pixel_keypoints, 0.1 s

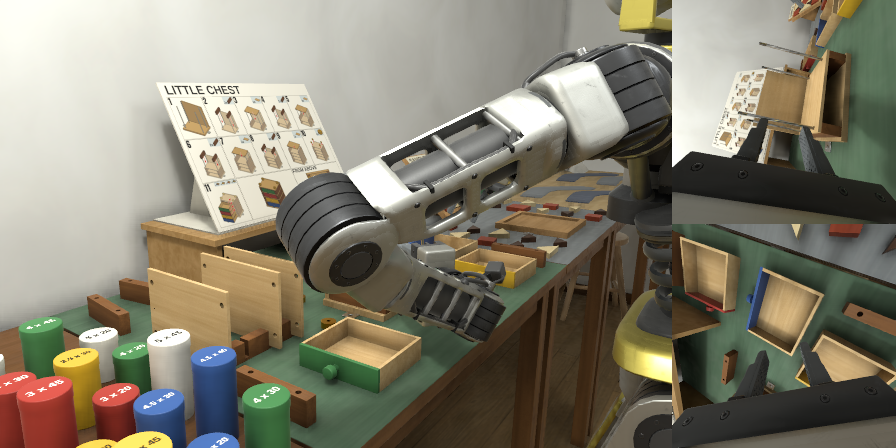R 283 -26 1248, -35 88 32, 93 35 5, 44. L 106 63 888, -32 -22 92, 0 97 23, 44. Base. Camera 383, 0 -97 -23

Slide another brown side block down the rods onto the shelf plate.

R650412512620481520647494502 L598608492561597493562540493 B500500500
